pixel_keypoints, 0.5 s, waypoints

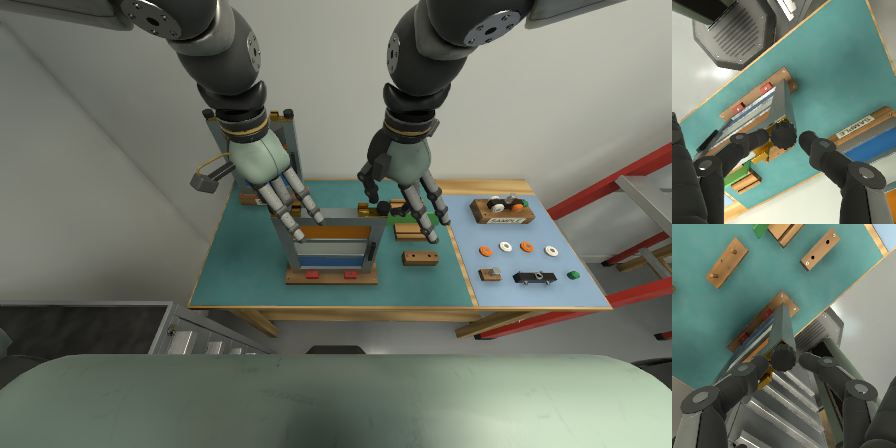R 91 -39 415, 0 57 82, 76 53 -37, 29, tips 0 -24 145, 23 102 129, 0 22 147, -23 103 129. L -118 -40 416, 0 57 82, -76 -53 37, 28, tips 0 24 145, 23 -100 132, 0 -22 146, -23 -101 131. Base. Head 0 55. Camera 647, 0 -57 -82

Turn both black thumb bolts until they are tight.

R562390517543464505551477520t500519494i500496503m500472488r500496503 L417389517435462507440475520t500481494i500500500m500525490r500501501 B500500500
